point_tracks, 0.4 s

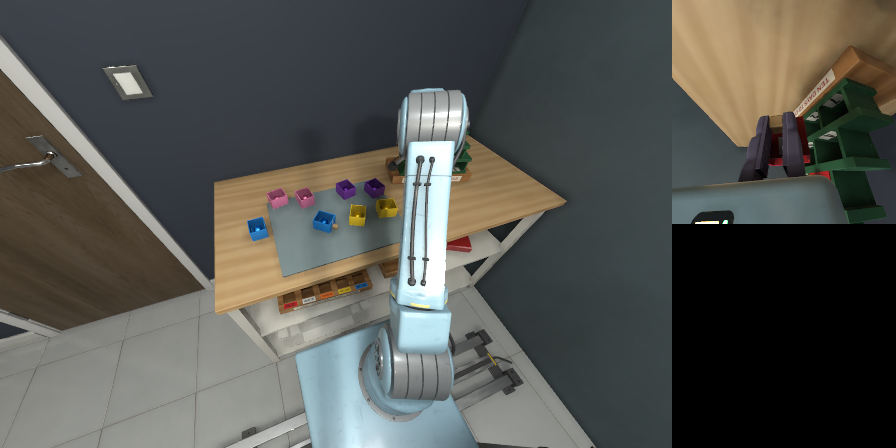R 289 -191 825, 29 52 80, -59 -56 58, 14. Base. Camera 626, 0 -66 -75
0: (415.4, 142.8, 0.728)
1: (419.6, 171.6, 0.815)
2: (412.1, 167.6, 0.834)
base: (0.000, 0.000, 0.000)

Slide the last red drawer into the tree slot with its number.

0: (425.5, 144.2, 0.722)
1: (426.0, 171.2, 0.816)
2: (421.0, 169.1, 0.827)
